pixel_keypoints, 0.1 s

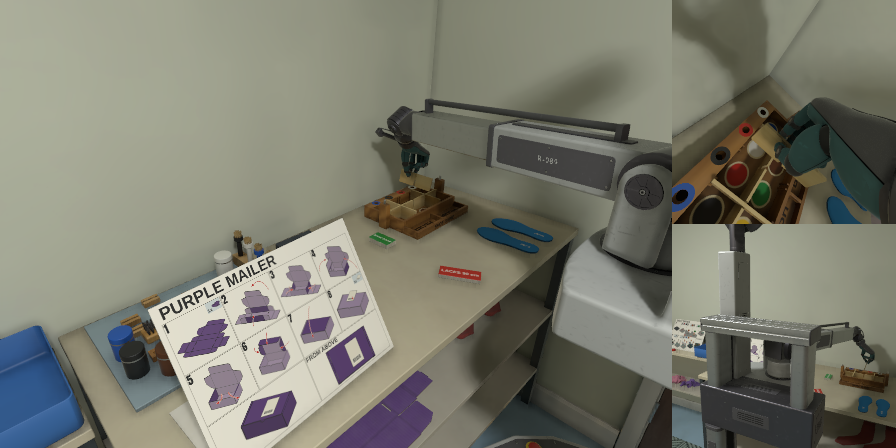R 253 -171 1488, -2 90 43, 64 -32 70, 0, tips 17 44 118, 22 59 122, 4 58 121, -9 31 79, -18 32 71. Base. Camera 675, -2 -89 -46

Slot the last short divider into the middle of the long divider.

R575385509570437508573435508t502514493i499491498m500494497r500499499l500500500 B500500500
